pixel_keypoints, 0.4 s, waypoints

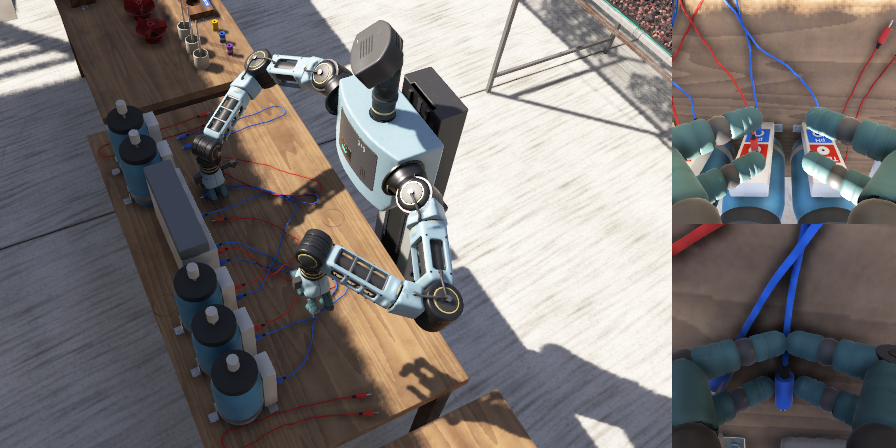R -391 -91 2085, -5 59 80, 54 69 -48, 0, tips 19 -5 109, 19 9 109, -19 14 109, -19 -14 109. L -59 186 1586, -5 60 80, 45 73 -52, 26, tips 19 21 109, 19 -21 109, -19 -21 109, -19 21 109. Base. Camera 1626, 5 -60 -80

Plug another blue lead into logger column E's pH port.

R374420500377453500380459500t500513486i500479480m500478481r500522481 L476573500479625499470599501t500500500i500500500m500500500r500500500 B500500500
